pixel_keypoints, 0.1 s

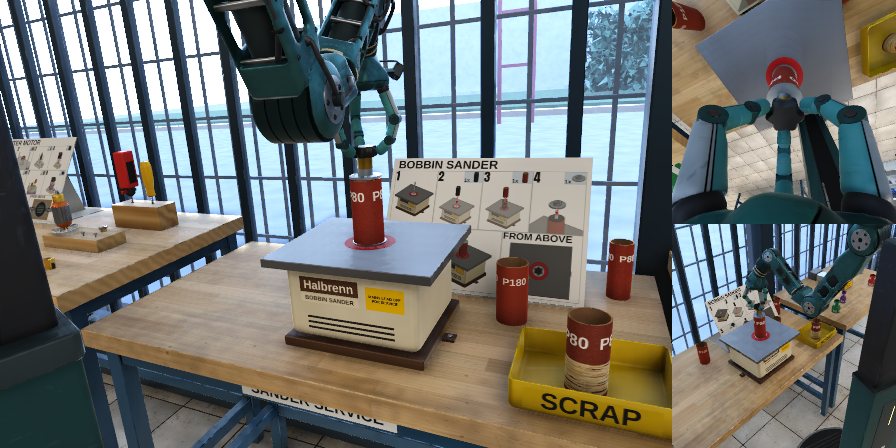R 47 -132 848, 8 96 27, 16 26 -95, 41, tips 0 -27 151, 26 15 152, -25 14 151. Base. Camera 1168, -8 -96 -27

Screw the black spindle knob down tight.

R522274499527381491525386508t500524488i466481479m532481479 B500500500
